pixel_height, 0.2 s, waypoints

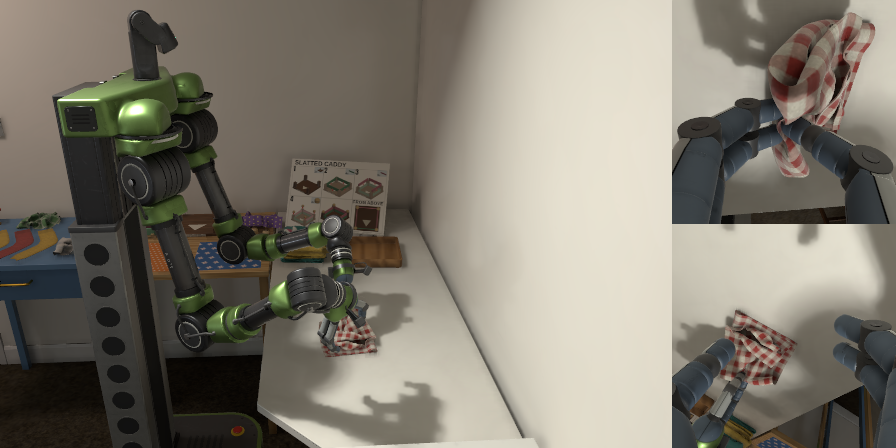R 23 742 1119, 15 93 35, -75 34 -58, 75, tips 0 -46 146, 12 45 147, -12 45 147. L 20 836 1370, 3 98 -20, 17 -21 -96, 0, tips 0 6 142, 12 -6 144, -12 -7 144. Base. Camera 914, 0 38 92, 100 0 0

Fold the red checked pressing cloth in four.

R346332172500500500501t500500500i500500500m500500500 L344307093502499500500t500480488i500515492m500515492 B500500500
